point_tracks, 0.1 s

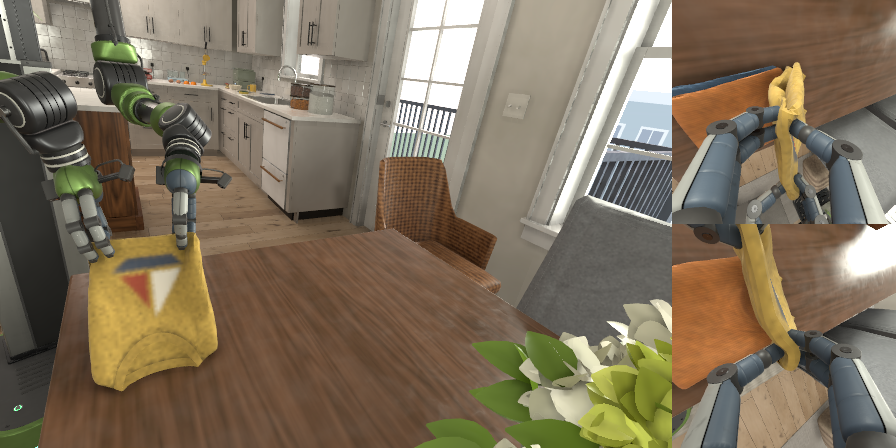R -377 44 550, 36 93 -5, 30 -16 -94, 0, tips 0 -6 141, 12 11 145, -12 11 145. L -274 32 608, 0 100 -2, 34 -2 -94, 2, tips 0 9 142, 12 -10 144, -12 -9 144. Base. Camera 465, 12 -91 -39
0: (77.1, 181.1, 0.555)
1: (103.1, 250.7, 0.559)
2: (98.9, 249.7, 0.540)
3: (0.000, -0.006, 0.141)
4: (0.012, 0.011, 0.145)
5: (-0.012, 0.011, 0.145)
10: (181.6, 173.8, 0.611)
11: (180.8, 241.0, 0.598)
12: (181.9, 240.6, 0.619)
13: (0.000, 0.009, 0.142)
14: (0.012, -0.010, 0.144)
15: (-0.012, -0.009, 0.144)
base: (0.000, 0.000, 0.000)

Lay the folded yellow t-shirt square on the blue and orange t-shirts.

0: (79.0, 185.8, 0.572)
1: (104.0, 253.2, 0.573)
2: (99.8, 251.9, 0.555)
3: (0.000, 0.015, 0.128)
4: (0.012, -0.011, 0.134)
5: (-0.012, -0.009, 0.135)
10: (180.3, 178.1, 0.630)
11: (179.6, 243.1, 0.613)
12: (180.6, 243.2, 0.632)
13: (0.000, -0.015, 0.127)
14: (0.012, 0.009, 0.135)
15: (-0.012, 0.010, 0.135)
